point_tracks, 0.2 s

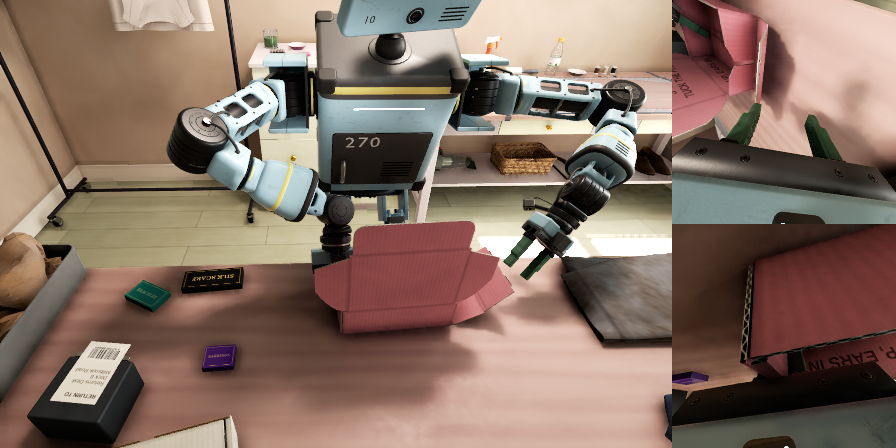R 6 175 862, 5 99 11, 99 -6 9, 10. L 417 99 873, -60 78 18, 75 47 47, 62. Base. Camera 687, 1 -79 -61
0: (335.3, 248.3, 0.848)
1: (331.2, 301.3, 0.861)
2: (344.3, 300.3, 0.863)
10: (554.7, 225.6, 0.851)
11: (527.1, 273.9, 0.892)
12: (508.1, 258.9, 0.853)
base: (0.000, 0.000, 0.000)

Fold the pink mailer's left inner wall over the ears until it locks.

0: (334.8, 251.2, 0.852)
1: (331.1, 304.2, 0.862)
2: (343.6, 303.3, 0.865)
10: (551.7, 232.3, 0.862)
11: (524.5, 279.6, 0.903)
12: (505.6, 265.1, 0.865)
